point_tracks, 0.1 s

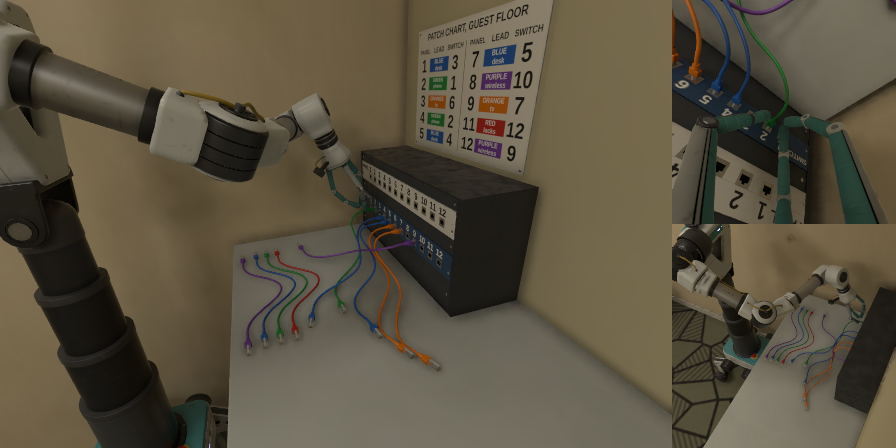R 69 -61 942, 44 73 52, -43 -33 84, 15, tips 0 -29 199, 6 3 200, -6 3 200. Base. Camera 1262, -6 -92 -40
0: (341.1, 168.9, 0.879)
1: (361.5, 204.1, 0.927)
2: (355.6, 200.7, 0.956)
3: (0.000, -0.029, 0.199)
4: (0.006, 0.003, 0.200)
5: (-0.006, 0.003, 0.200)
base: (0.000, 0.000, 0.000)

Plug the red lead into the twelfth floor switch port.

0: (330.1, 166.6, 0.865)
1: (350.7, 201.6, 0.919)
2: (343.8, 198.7, 0.947)
4: (0.005, 0.003, 0.200)
